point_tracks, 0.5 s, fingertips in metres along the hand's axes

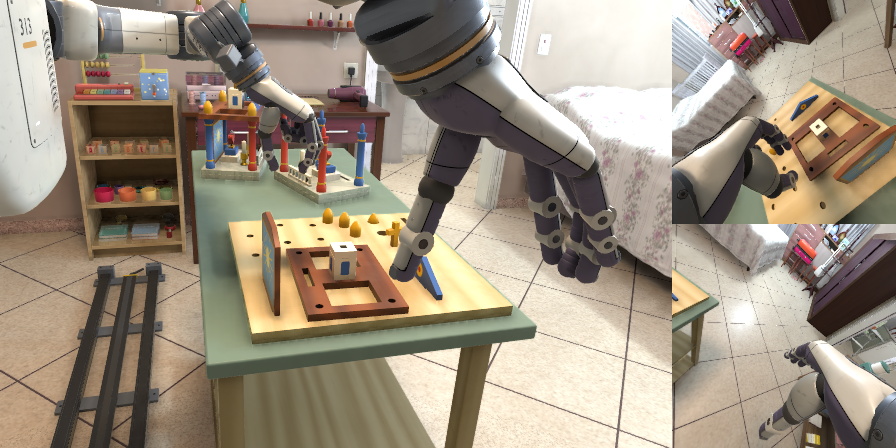R 102 23 360, -5 92 38, 96 -5 26, 96, tips 15 -12 123, 21 106 124, 4 106 125, -13 107 122, -28 104 102. L -77 -99 862, -5 92 38, -99 -1 -12, 31, tips 15 -24 124, 24 -70 126, 7 -70 125, -10 -40 66, -21 -39 59. Base. Camera 439, 5 -92 -38
0: (516.8, 74.8, 0.315)
1: (405.5, 262.9, 0.345)
2: (557.9, 251.2, 0.375)
3 thumb: (0.015, -0.012, 0.123)
4 index: (0.021, 0.106, 0.124)
5 middle: (0.004, 0.106, 0.125)
6 ring: (-0.013, 0.107, 0.122)
7 little: (-0.028, 0.104, 0.102)
10: (289.3, 86.8, 0.816)
11: (272.0, 162.0, 0.859)
12: (303.4, 162.6, 0.865)
13 thumb: (0.015, -0.024, 0.124)
14 index: (0.024, -0.070, 0.126)
15 middle: (0.007, -0.070, 0.125)
16 ring: (-0.010, -0.040, 0.066)
17 little: (-0.021, -0.039, 0.059)
base: (0.000, 0.000, 0.000)

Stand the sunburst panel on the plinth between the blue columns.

0: (516.5, 75.0, 0.315)
1: (405.1, 263.2, 0.345)
2: (557.6, 251.3, 0.375)
10: (273.3, 115.3, 0.732)
11: (255.3, 197.7, 0.772)
12: (290.0, 197.0, 0.782)
15 middle: (0.007, -0.071, 0.125)
